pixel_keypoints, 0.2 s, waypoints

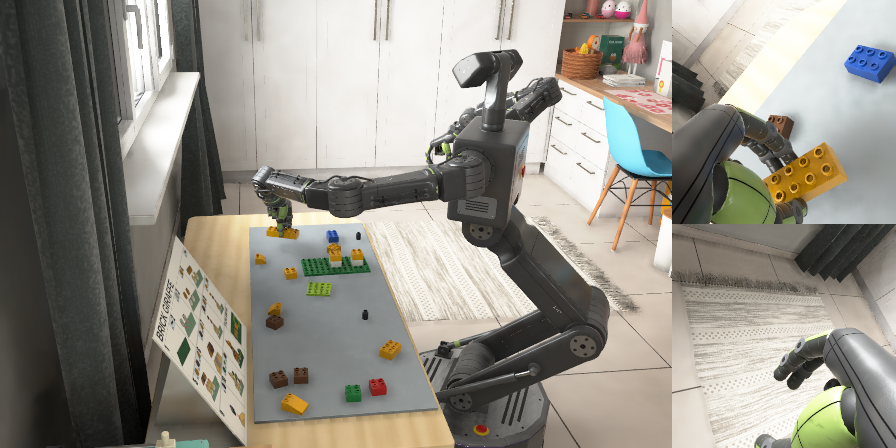R 394 -230 2574, -2 92 38, -80 -25 55, 50, tips 15 14 124, 24 79 125, 6 79 126, -10 40 66, -21 39 60. L -161 18 2038, -1 92 39, -21 38 -90, 26, tips 15 -26 124, 24 -66 126, 6 -67 125, -10 -41 58, -21 -40 53. Base. Camera 911, 1 -92 -40

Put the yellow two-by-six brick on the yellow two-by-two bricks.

R603365500607411501594407499t500500500i500500500m500500500r500500500l500500500 L453445489453503492455497486t502482495i498511497m499509497r499499498l500499499 B500500500
